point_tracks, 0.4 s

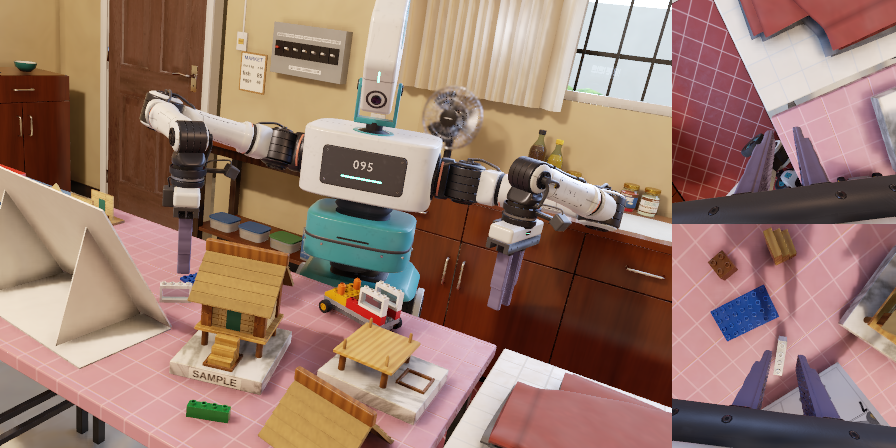R -309 79 1178, -12 94 31, 23 33 -92, 36. L 326 152 1159, -13 94 31, -70 14 -70, 27. Base. Camera 1371, 13 -94 -31
0: (185.4, 205.7, 1.142)
1: (182.9, 256.7, 1.204)
2: (182.5, 267.5, 1.153)
10: (512.0, 243.5, 1.121)
11: (492.5, 302.1, 1.142)
12: (504.5, 296.7, 1.175)
base: (0.000, 0.000, 0.000)

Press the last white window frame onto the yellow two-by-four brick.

0: (178.7, 213.0, 1.148)
1: (176.3, 263.3, 1.210)
2: (175.4, 274.3, 1.159)
10: (511.9, 243.5, 1.121)
11: (492.5, 302.2, 1.142)
12: (504.4, 296.7, 1.175)
